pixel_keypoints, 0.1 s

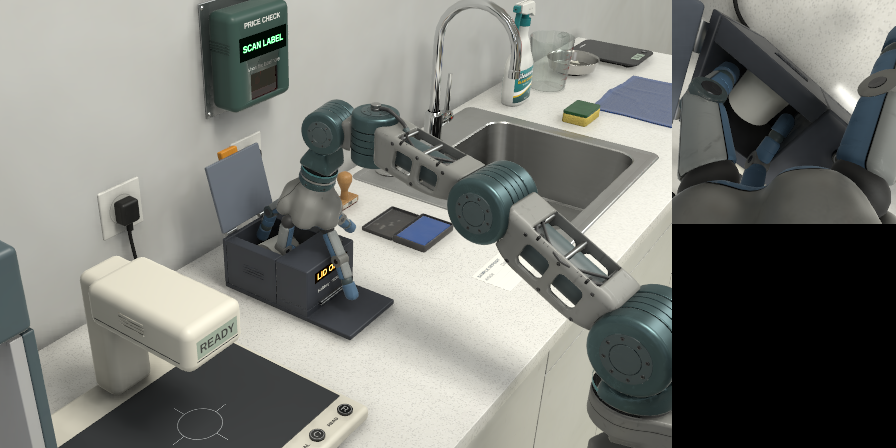R -67 58 1451, -22 79 57, 70 54 -47, 160, tips 0 -84 159, 129 0 133, 0 126 136, 5 0 146. Camera 819, 1 -87 -49

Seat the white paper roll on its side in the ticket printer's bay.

R476462499425504499497593499t500498499i500500500m500500500r499500501
